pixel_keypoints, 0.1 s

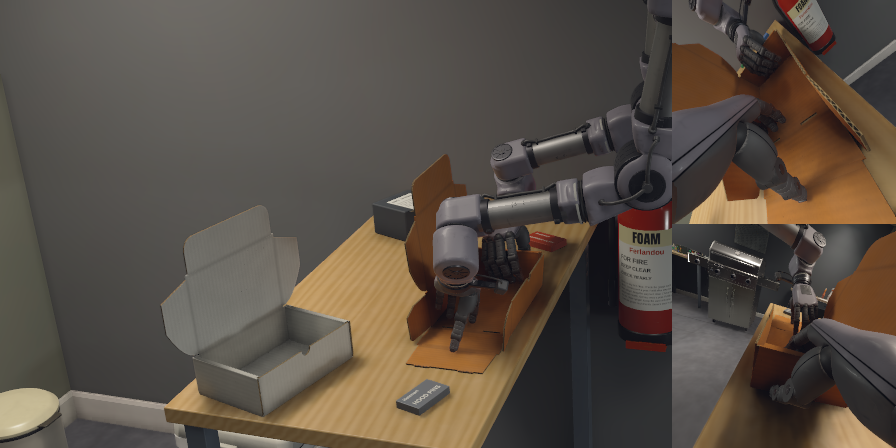R 363 99 1951, 21 97 -13, -60 2 -80, 29, tips 13 22 125, 22 66 125, 5 66 125, -13 66 121, -33 70 109. L 224 191 1771, -7 91 41, -29 37 -88, 93, tips 12 7 124, 26 -104 124, 5 -99 125, -16 -100 122, -38 -96 106. Base. Camera 1665, -11 -94 -34

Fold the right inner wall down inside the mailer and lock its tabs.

R674498508697583500689584507t503507499i500498500m500500500r500497500l500498500 L636579503623688506632650499t503498501i500505501m500501500r500500500l500499499 B500500500
